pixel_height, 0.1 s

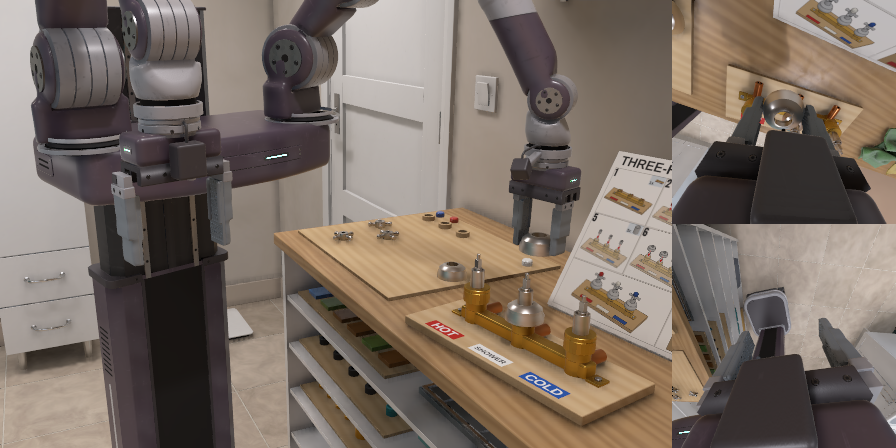R -174 231 707, 0 100 0, -77 0 -64, 94. L 317 335 1015, -1 100 1, 63 1 -78, 57. Base. Camera 491, 0 29 96, 100 1 0

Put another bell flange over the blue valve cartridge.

R178241260 L553248162499498499490 B500500500
